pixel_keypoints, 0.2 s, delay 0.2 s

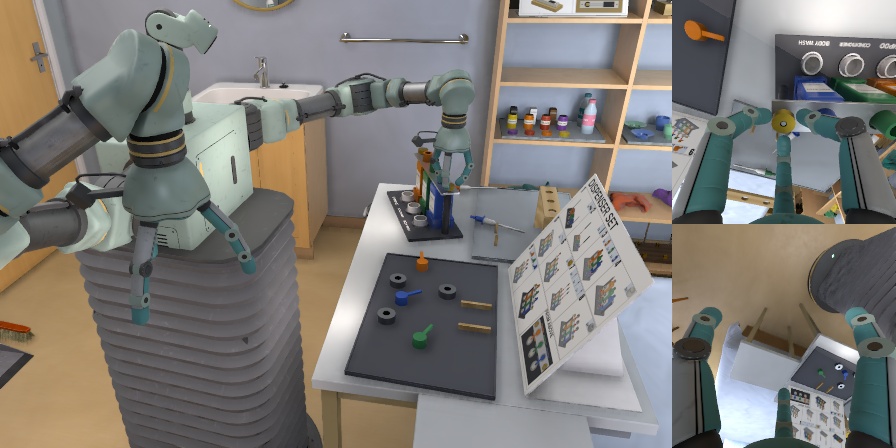R -189 60 667, 2 88 47, 30 -45 84, 142, tips 0 -82 147, 71 41 147, -71 41 147. L 292 -110 1413, 2 88 47, -62 -36 70, 33, tips 0 25 146, 22 -12 147, -21 -13 147. Base. Camera 1537, -2 -88 -47

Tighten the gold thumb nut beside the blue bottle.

R329437500t500500500 L615373502605437492617440513t500495500i494503500m505503500 B500500500
